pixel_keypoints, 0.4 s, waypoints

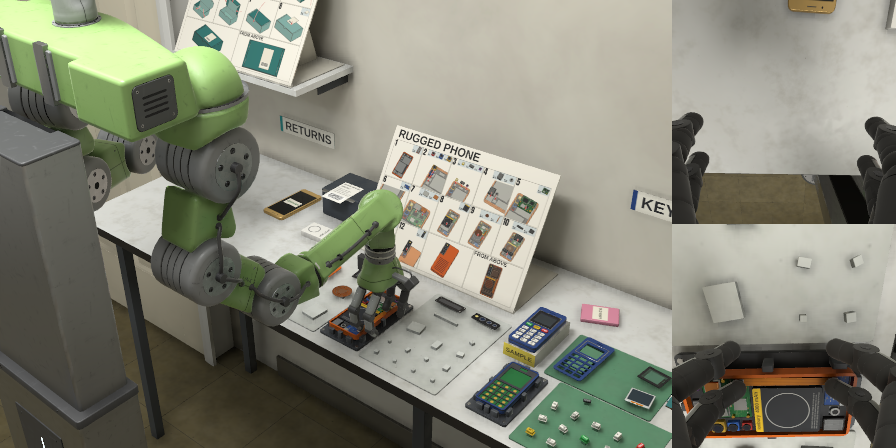R 90 192 1741, 3 86 51, -66 40 -64, 68, tips 18 -42 144, 18 42 144, -18 42 143, -18 -41 143. L -287 -121 2035, 3 86 50, 75 31 -59, 126, tips 18 74 147, 18 -74 147, -18 -74 147, -18 74 147. Base. Camera 1077, -3 -86 -50

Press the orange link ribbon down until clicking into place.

R543578506556636506528668504t500500499i500500500m500500500r500499500 L373353500399436500359410500 B500500500
